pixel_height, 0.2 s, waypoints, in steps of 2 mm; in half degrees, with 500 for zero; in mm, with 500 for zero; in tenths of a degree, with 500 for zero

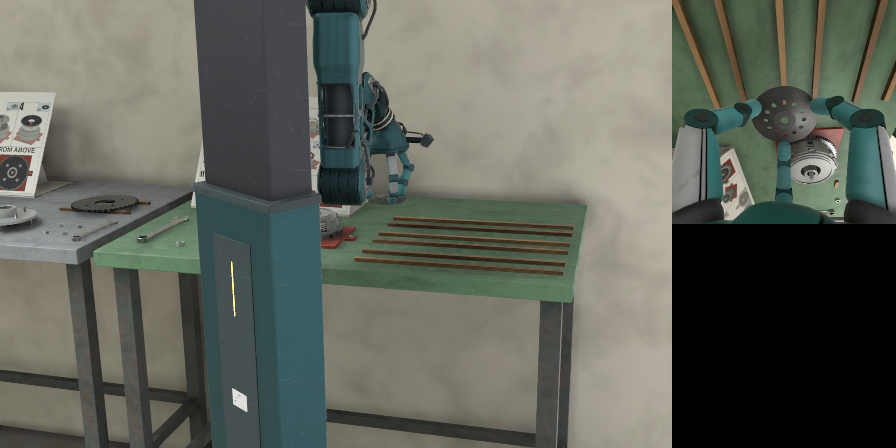R 100 458 1928, 1 100 0, -77 1 -63, 67, tips 0 -39 151, 38 22 151, -37 21 151. Base. Camera 1404, -1 26 96, 100 3 0

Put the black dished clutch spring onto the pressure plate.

R357194472499492501485t500507498i485491496m515492496 B500500500
